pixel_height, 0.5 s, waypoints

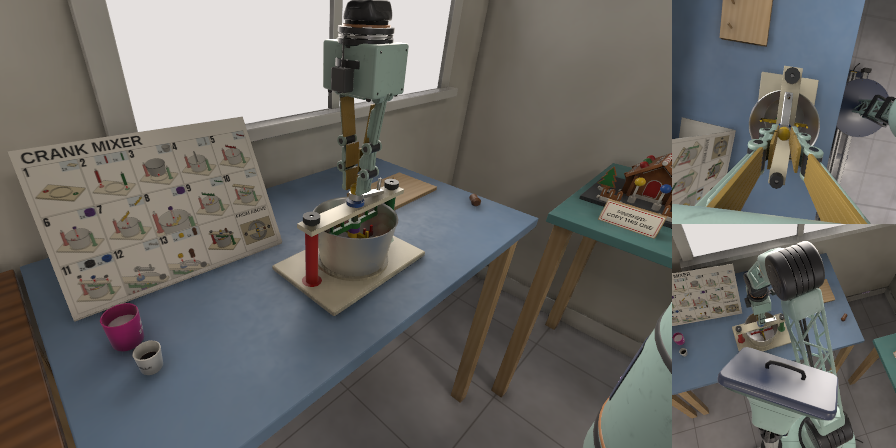R 49 288 661, 0 100 0, 70 0 -71, 22. Base. Camera 488, 2 51 86, 100 -3 0

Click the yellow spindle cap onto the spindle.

R356180196500500500490 B500500500
